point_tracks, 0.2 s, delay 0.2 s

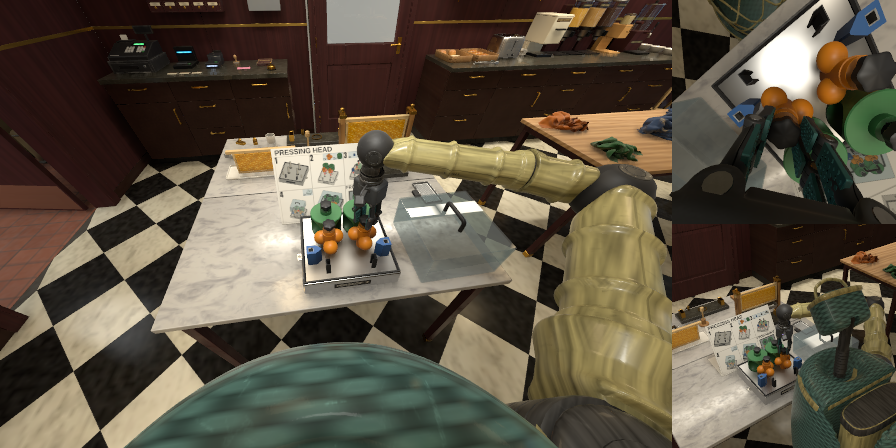R 93 -18 700, 0 68 73, -72 -51 48, 35. Base. Camera 690, 0 -68 -73
0: (369.1, 186.3, 0.612)
1: (371.8, 221.6, 0.686)
2: (358.2, 212.9, 0.713)
base: (0.000, 0.000, 0.000)

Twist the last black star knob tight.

0: (369.5, 186.3, 0.612)
1: (365.4, 219.5, 0.693)
2: (365.2, 214.9, 0.707)
